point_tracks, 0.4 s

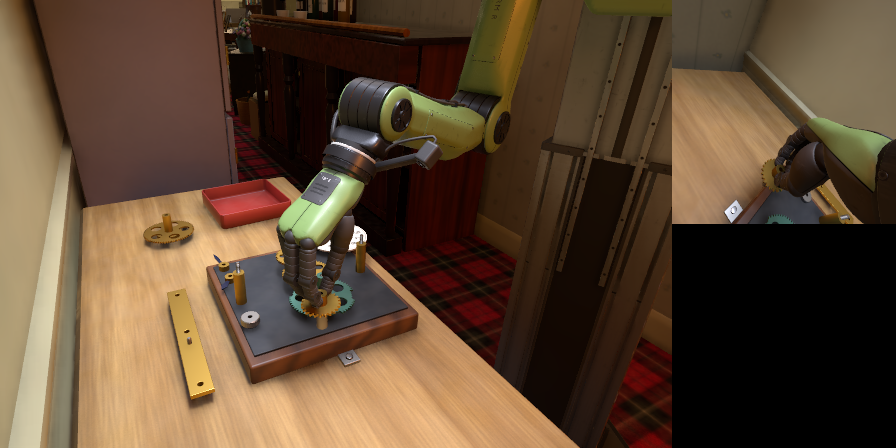R -19 77 535, -2 90 43, -69 30 -66, 3, tips 15 38 124, 24 61 125, 6 52 124, -10 43 56. Base. Camera 430, 1 -90 -44
0: (319.7, 194.1, 0.483)
1: (325.7, 284.3, 0.542)
2: (312.1, 291.8, 0.527)
3: (0.015, 0.038, 0.124)
4: (0.024, 0.061, 0.125)
5: (0.006, 0.052, 0.124)
6: (-0.010, 0.043, 0.056)
base: (0.000, 0.000, 0.000)

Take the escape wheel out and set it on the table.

0: (326.1, 253.5, 0.475)
1: (330.0, 338.9, 0.534)
2: (318.9, 347.6, 0.519)
3: (0.017, 0.056, 0.117)
4: (0.021, 0.045, 0.119)
5: (0.006, 0.048, 0.123)
6: (-0.010, 0.042, 0.056)
